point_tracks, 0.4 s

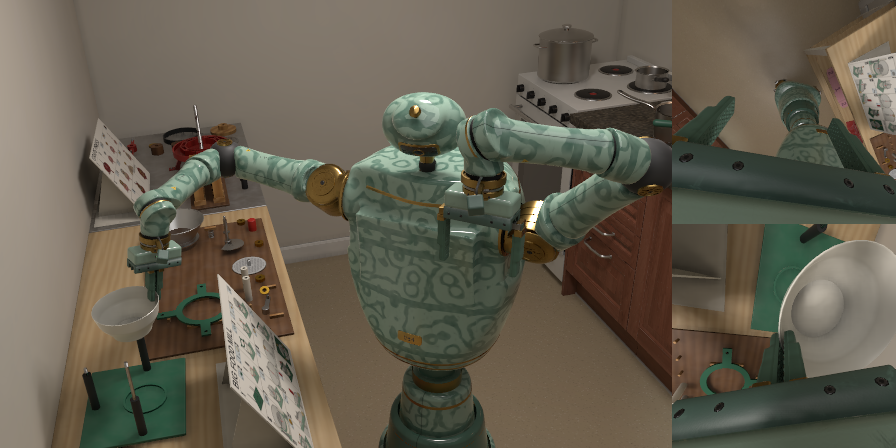R -419 163 1672, -10 93 36, -79 14 -59, 3. L 233 59 1188, 3 91 42, -86 -19 48, 110. Base. Camera 1168, -6 -88 -47
0: (153.7, 245.8, 1.630)
1: (157.9, 292.7, 1.679)
2: (148.4, 294.7, 1.665)
10: (481.8, 191.0, 1.138)
11: (440.8, 250.5, 1.219)
12: (516.4, 267.9, 1.157)
base: (0.000, 0.000, 0.000)

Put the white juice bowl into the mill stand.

0: (162.4, 295.6, 1.676)
1: (165.0, 340.3, 1.723)
2: (157.4, 342.4, 1.710)
10: (482.0, 190.8, 1.138)
11: (441.0, 250.3, 1.219)
12: (516.5, 267.7, 1.157)
